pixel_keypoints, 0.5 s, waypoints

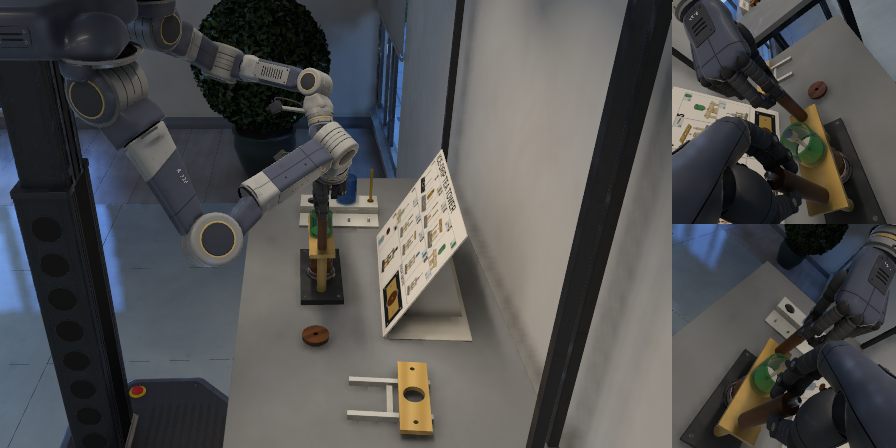R -30 -26 1467, -2 87 50, -9 -50 86, 13, tips 15 33 123, 23 61 125, 6 62 125, -10 40 59, -21 40 54. L -37 -95 1594, -2 86 51, -27 -49 83, 13, tips 15 -33 124, 24 -62 125, 6 -61 125, -10 -40 59, -21 -40 54. Base. Camera 939, 2 -86 -50

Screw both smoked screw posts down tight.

R485405501481482506488478494t502518493i499490496m500490495r499502497l500501498 L484369500487437495481441504t501488496i498508497m500509496r499498497l500499497 B500500500
